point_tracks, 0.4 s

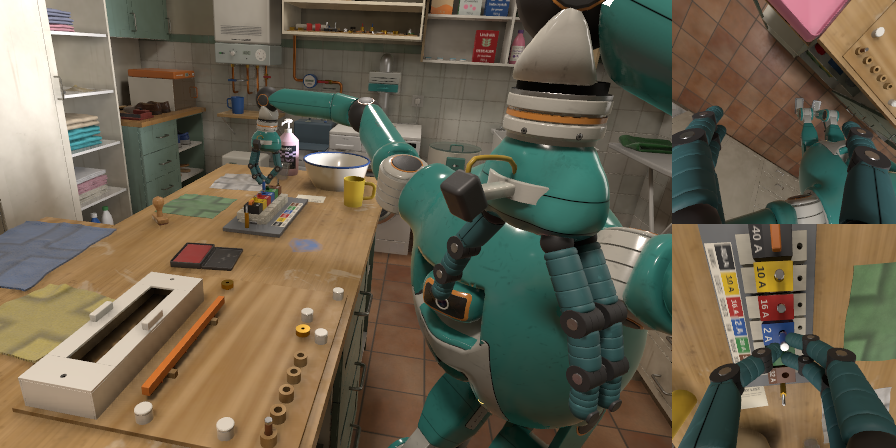R -217 -138 1350, -10 93 35, -98 -16 14, 0, tips 0 -10 145, 12 10 147, -12 4 145. L 131 81 340, -5 93 36, -46 -35 82, 126, tips 0 75 145, 12 -74 147, -12 -74 147. Base. Camera 485, 5 -93 -36
0: (265.5, 138.5, 1.308)
1: (266.8, 178.3, 1.348)
2: (260.6, 177.3, 1.351)
3: (0.000, -0.010, 0.145)
4: (0.012, 0.010, 0.147)
5: (-0.012, 0.004, 0.145)
10: (539.8, 176.7, 0.297)
11: (443.1, 284.2, 0.400)
12: (594.9, 390.0, 0.281)
13: (0.000, 0.075, 0.145)
14: (0.012, -0.074, 0.147)
15: (-0.012, -0.074, 0.147)
base: (0.000, 0.000, 0.000)

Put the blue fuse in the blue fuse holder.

0: (265.5, 140.7, 1.311)
1: (266.9, 180.4, 1.351)
2: (260.6, 179.4, 1.354)
3: (0.000, -0.005, 0.143)
4: (0.012, 0.003, 0.145)
10: (539.8, 176.7, 0.297)
11: (443.1, 284.2, 0.400)
12: (595.0, 390.0, 0.281)
